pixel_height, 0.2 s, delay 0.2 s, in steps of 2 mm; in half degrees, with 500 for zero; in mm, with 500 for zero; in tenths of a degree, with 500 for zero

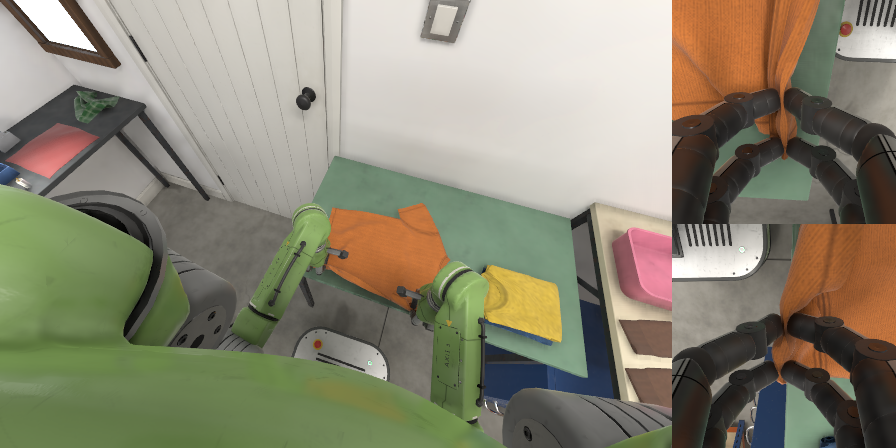R 229 710 123, 0 100 0, 30 0 96, 0, tips 18 -6 147, 18 9 147, -18 5 148, -18 -11 148. L -55 736 273, 0 100 1, -30 1 -95, 0, tips 19 6 147, 18 -9 148, -18 -6 147, -18 9 147. Base. Camera 1565, 0 87 49, 100 0 0

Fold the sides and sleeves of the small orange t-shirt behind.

R418313425500500500500t501530481i500460472m500459469r500541471 L317264413500500500500t499471481i500542470m500541470r500459471 B500500500
